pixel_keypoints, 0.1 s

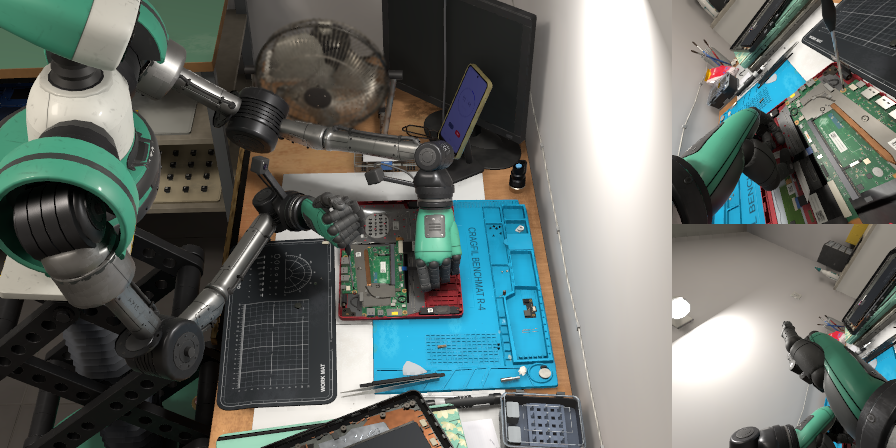R 61 -42 1551, 91 -34 -25, -2 57 -82, 0, tips 54 100 77, 23 46 56, 5 45 53, -12 42 46, -29 41 43. L 156 99 1698, 5 72 69, 3 -69 72, 1, tips 18 -35 106, 18 -59 107, 7 -43 74, -10 -40 65, -21 -39 59. Base. Camera 1246, -6 -73 -68

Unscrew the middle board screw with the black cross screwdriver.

R470499500537455501538465501t501500500i499502499m500502499r500502499l500501500 L589514502588578504589595502i499496503m500500501r500500500l501501499 B500500500
